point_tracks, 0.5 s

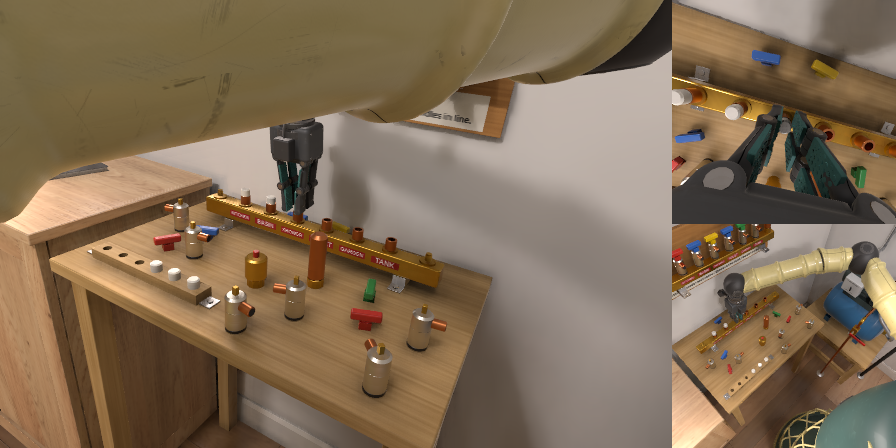R -72 -46 763, -3 87 50, 88 26 -40, 16. Camera 1131, 9 -91 -40
0: (295.8, 136.9, 0.703)
1: (289.1, 196.5, 0.770)
2: (304.9, 201.0, 0.755)

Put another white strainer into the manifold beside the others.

0: (295.6, 136.6, 0.702)
1: (286.2, 195.5, 0.771)
2: (307.5, 201.6, 0.752)
